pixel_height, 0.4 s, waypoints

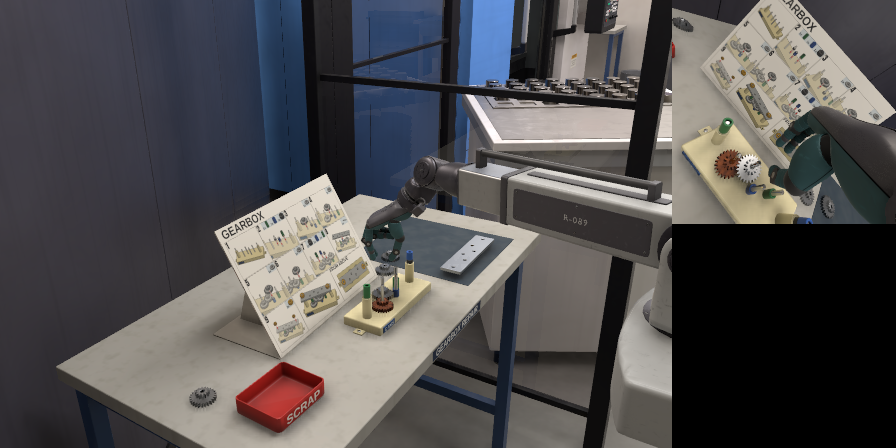R 87 639 1312, 0 100 1, -95 0 31, 27, tips 15 26 122, 24 69 123, 6 69 123, -9 32 79, -18 32 70. Base. Camera 778, -1 39 92, 100 3 0

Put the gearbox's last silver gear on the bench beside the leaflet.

R382287057499501501500t499501500i500500500r500500500l500500501 B500500500
